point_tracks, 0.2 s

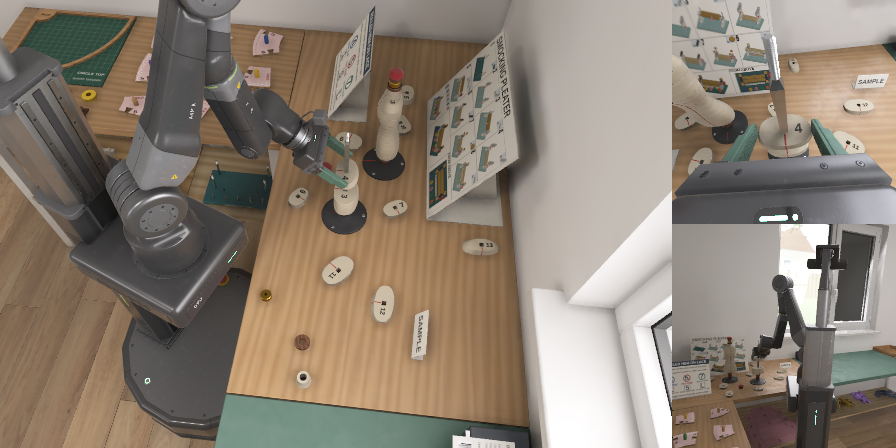R 17 -125 1161, 73 45 52, -13 83 -54, 76. Base. Camera 1096, 1 -54 -84
0: (301.9, 138.7, 1.099)
1: (345.2, 151.0, 1.187)
2: (340.1, 184.2, 1.135)
base: (0.000, 0.000, 0.000)

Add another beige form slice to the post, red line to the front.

0: (303.0, 151.0, 1.133)
1: (344.7, 163.3, 1.219)
2: (340.3, 193.2, 1.172)
